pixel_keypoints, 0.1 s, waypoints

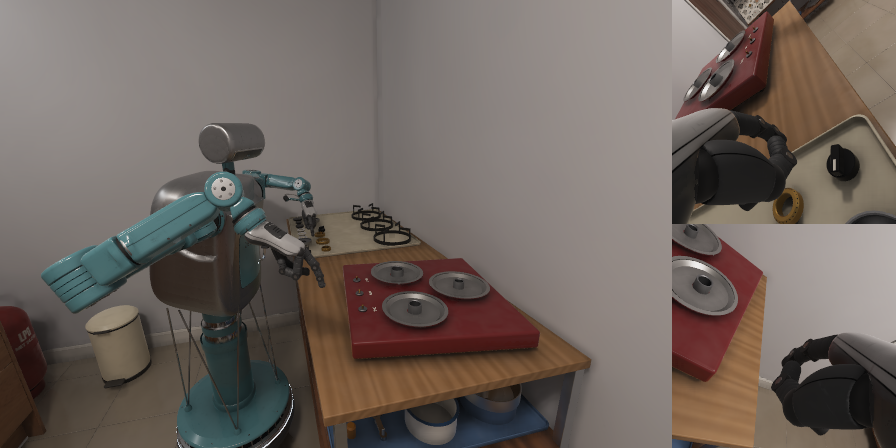R -94 124 635, 5 96 29, 97 2 -25, 0, tips 32 78 95, 29 110 121, 5 40 64. L -117 30 1432, 7 96 27, -44 -22 87, 0, tips 33 -78 95, 29 -110 121, 5 -40 64. Base. Camera 529, -5 -96 -29

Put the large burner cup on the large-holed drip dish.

R448505501449589500458590500t500500500i500500500m500500500 L465472523467508524469510524t500500500i500500500m500501500 B500500500
